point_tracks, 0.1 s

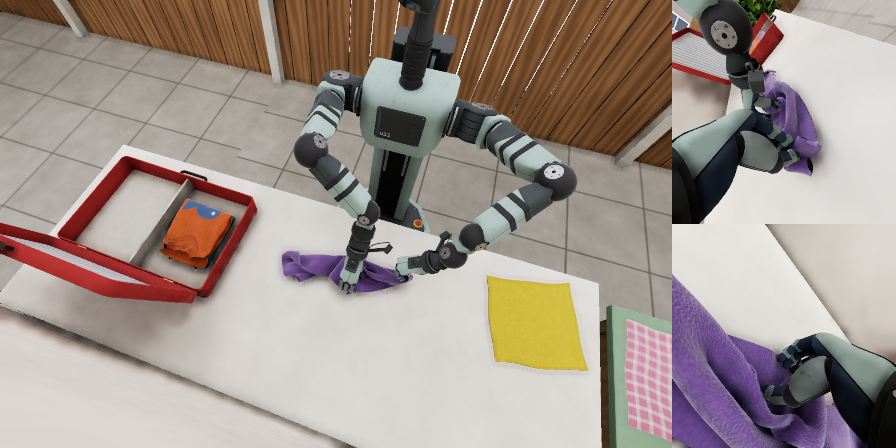R 54 185 1117, 2 49 87, -40 80 -44, 37, tips 12 14 104, 18 64 105, 4 63 105, -11 65 102. L 207 145 1071, 0 49 87, 99 9 -5, 0, tips 12 -29 105, 18 -41 105, 3 -40 106, -11 -38 103. Base. Camera 1082, 0 -48 -87
0: (353.3, 267.1, 1.012)
1: (355.5, 273.7, 1.130)
2: (348.7, 289.3, 1.104)
3: (0.012, 0.014, 0.104)
4: (0.018, 0.064, 0.105)
5: (0.004, 0.063, 0.105)
6: (-0.011, 0.065, 0.102)
10: (410.3, 254.7, 0.966)
11: (406.3, 271.0, 1.070)
12: (399.7, 270.4, 1.071)
13: (0.012, -0.029, 0.105)
14: (0.018, -0.041, 0.105)
15: (0.003, -0.040, 0.106)
16: (-0.011, -0.038, 0.103)
base: (0.000, 0.000, 0.000)

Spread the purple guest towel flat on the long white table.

0: (353.6, 267.0, 1.016)
1: (355.5, 273.9, 1.133)
2: (348.6, 289.6, 1.107)
3: (0.013, 0.014, 0.104)
5: (0.004, 0.065, 0.106)
10: (410.2, 254.8, 0.966)
11: (406.3, 271.2, 1.070)
12: (399.6, 270.5, 1.071)
13: (0.016, -0.058, 0.090)
14: (0.015, -0.024, 0.097)
15: (0.004, -0.030, 0.100)
